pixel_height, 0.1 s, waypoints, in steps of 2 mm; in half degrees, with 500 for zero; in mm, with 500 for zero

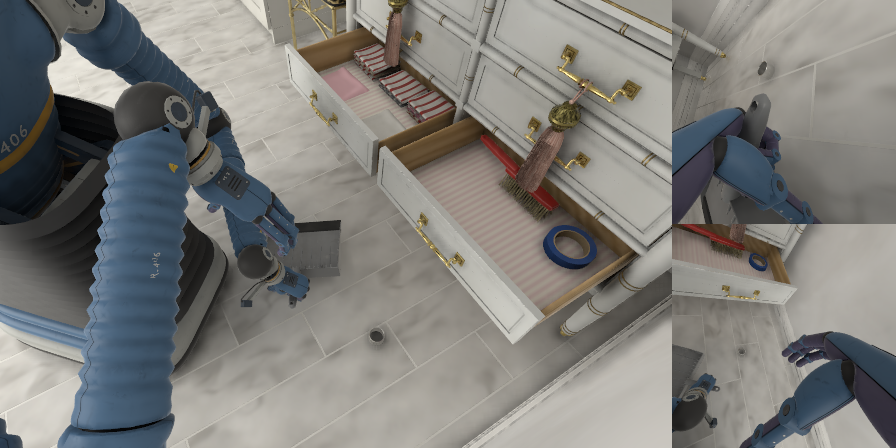R -162 523 371, -17 98 13, 92 20 -34, 116, tips 15 -27 139, 23 111 142, 6 111 142, -11 112 137. L -164 1057 483, -13 97 21, -96 -17 21, 45, tips 11 29 137, 19 -33 67, 8 -29 67, -3 -14 70. Camera 1108, -3 82 57, 100 3 0

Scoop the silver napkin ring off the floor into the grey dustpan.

R249222293500500500500i500500500m500500500r500500500 L290294027502511499502t500499501i500498500m499496498r501502498
